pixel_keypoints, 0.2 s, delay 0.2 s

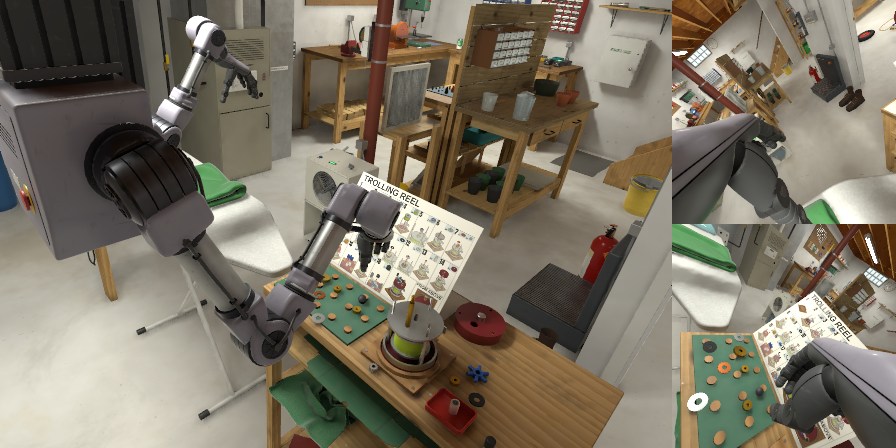R 68 91 1059, -8 85 51, 12 -50 86, 20, tips 15 29 124, 22 65 125, 5 64 125, -11 40 66, -27 38 60. L -309 -407 1410, -7 86 51, -73 30 -62, 96, tips 15 12 123, 26 -105 124, 5 -106 125, -16 -106 122, -40 -102 103. Base. Camera 805, 7 -86 -51

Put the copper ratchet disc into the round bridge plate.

R533491500526563497527547503t500500500r500500500l500500500 L402251500t500500500 B482593500
